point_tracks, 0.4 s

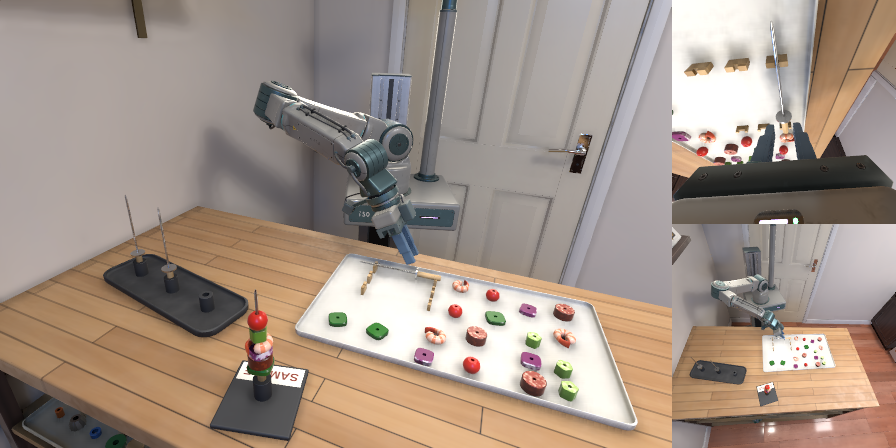R 161 65 830, 45 87 21, 36 -39 85, 26. Camera 471, 3 -91 -42
0: (386.3, 204.3, 0.805)
1: (407.5, 258.3, 0.810)
2: (411.6, 248.6, 0.849)

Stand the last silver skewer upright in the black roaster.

0: (385.0, 219.1, 0.819)
1: (405.8, 272.1, 0.825)
2: (409.9, 262.0, 0.864)
